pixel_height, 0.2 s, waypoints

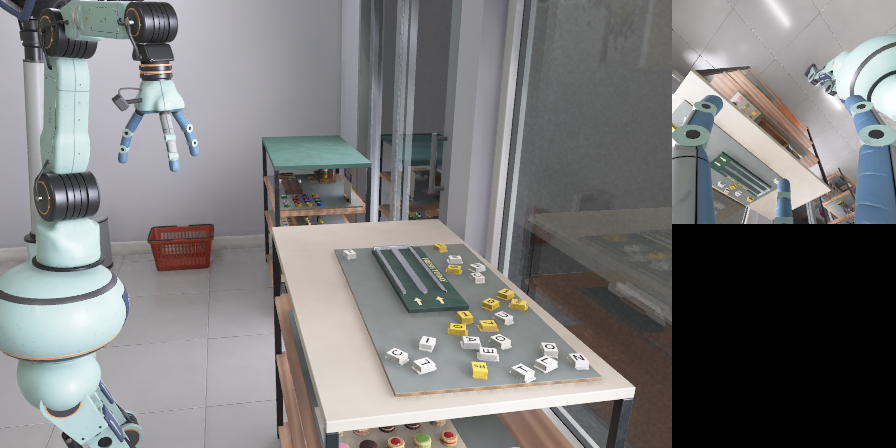R -337 236 1147, 1 100 1, -47 0 88, 142, tips 0 -82 147, 71 41 147, -71 41 147. Base. Camera 658, 0 31 95, 100 -1 0

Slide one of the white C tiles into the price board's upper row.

R163154426499500501500
